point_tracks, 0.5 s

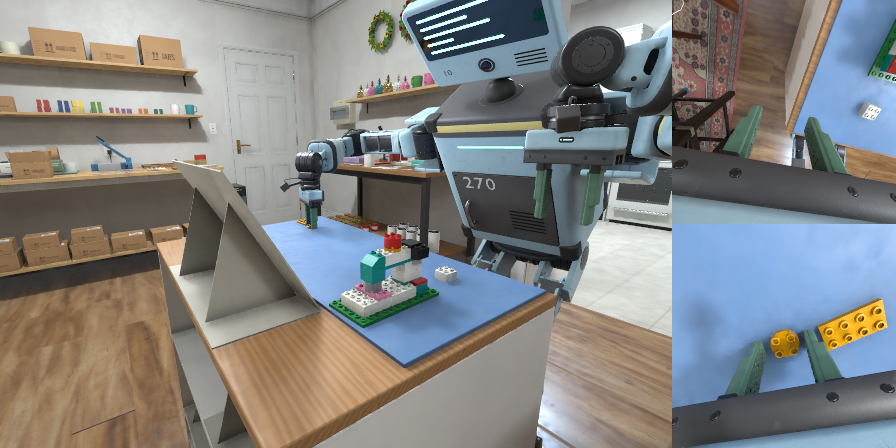R -84 -1 1164, 2 97 26, -38 -23 90, 44. L 338 -16 503, 3 97 24, -60 -18 78, 49. Base. Camera 304, -2 -97 -24
0: (309.1, 188.2, 1.134)
1: (313.6, 224.9, 1.136)
2: (307.8, 220.7, 1.193)
10: (573.8, 128.4, 0.474)
11: (537.3, 208.6, 0.530)
12: (589.7, 215.9, 0.476)
base: (0.000, 0.000, 0.000)

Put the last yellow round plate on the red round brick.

0: (309.1, 187.1, 1.133)
1: (311.5, 222.4, 1.155)
2: (309.7, 221.1, 1.173)
10: (573.8, 128.4, 0.473)
11: (537.3, 208.6, 0.530)
12: (589.7, 215.9, 0.476)
